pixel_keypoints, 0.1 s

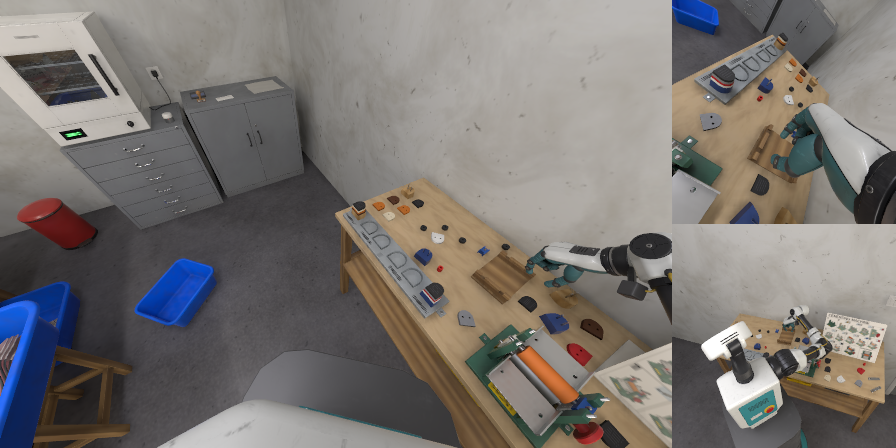R 535 137 587, 3 67 74, -56 -60 57, 17, tips 15 24 125, 15 69 126, 7 44 74, -10 41 66, -21 39 60. Base. Camera 727, 0 -66 -75

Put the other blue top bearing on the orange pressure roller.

R736537502707582505695570498t500500500i500500500m500500500r500500499l500500500 B542503508
